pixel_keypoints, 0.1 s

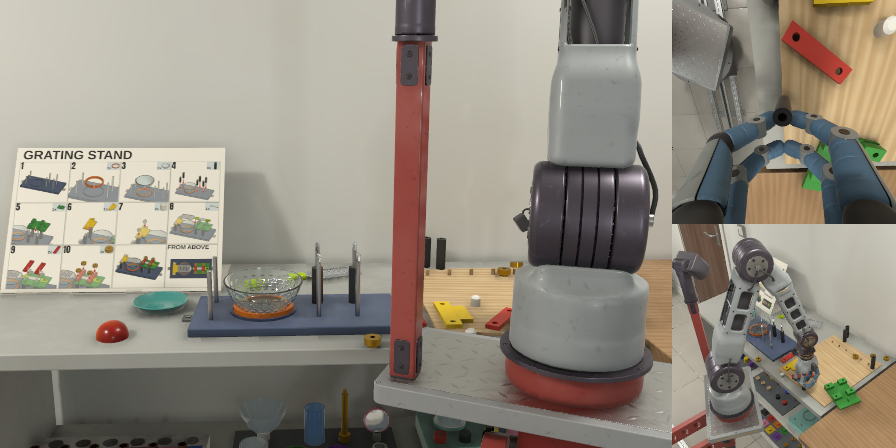R 374 117 1168, -1 98 22, -5 -22 97, 11, tips 18 -14 146, 18 13 146, -18 6 143, -18 -6 143. Base. Camera 1281, 0 -97 -22

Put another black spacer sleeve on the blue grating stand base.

R724477497720587502715581493t500513495i500484493m500491497r500509497 B500500500
